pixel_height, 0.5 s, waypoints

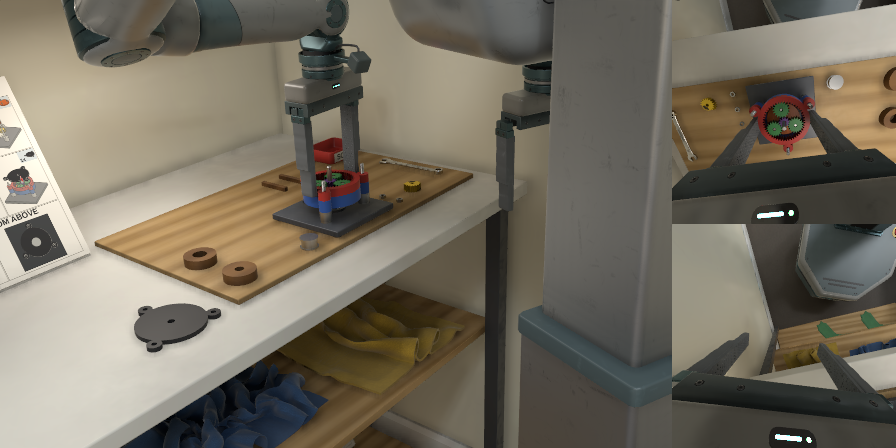R 295 454 1152, 0 100 0, -89 0 -45, 128. L -36 414 1165, 0 100 0, -65 0 -76, 91. Base. Camera 486, -3 39 92, 100 7 0

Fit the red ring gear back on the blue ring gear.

R540191032500500500500 L330178071501500499511 B500500500
